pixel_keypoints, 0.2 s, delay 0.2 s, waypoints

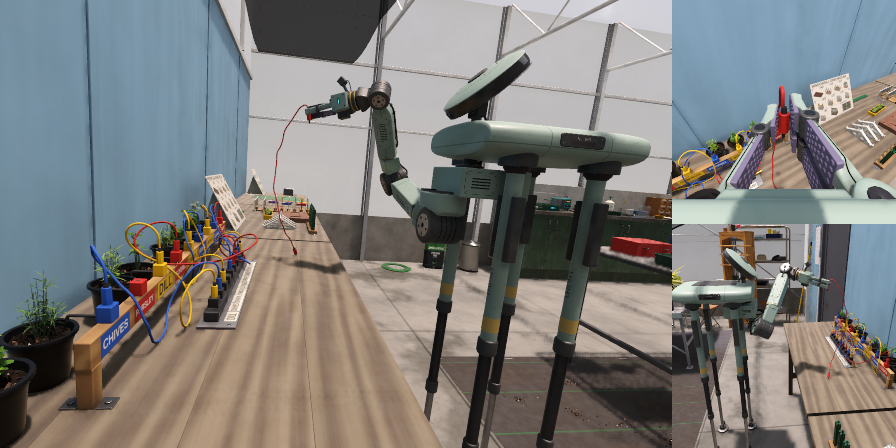R -84 -387 1183, -91 8 41, 40 -12 91, 12. Base. Camera 1174, 8 -98 -16

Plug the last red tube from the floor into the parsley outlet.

R491350429458360437460362429 B500500500
